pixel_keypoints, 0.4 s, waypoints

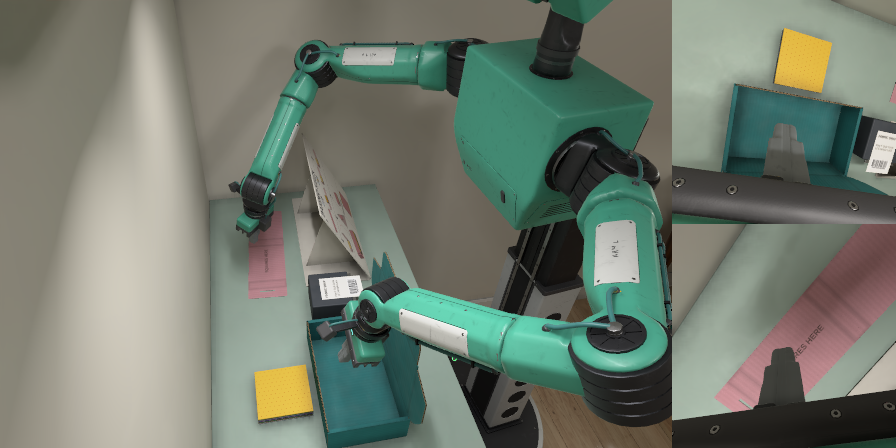R -240 41 1506, -17 64 75, 53 -58 61, 0. L 17 256 1009, -32 61 73, -19 -79 58, 0. Base. Camera 1114, 2 -76 -65

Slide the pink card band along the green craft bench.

R428472554423514550427508550 L530651501507686501509700501 B500500500
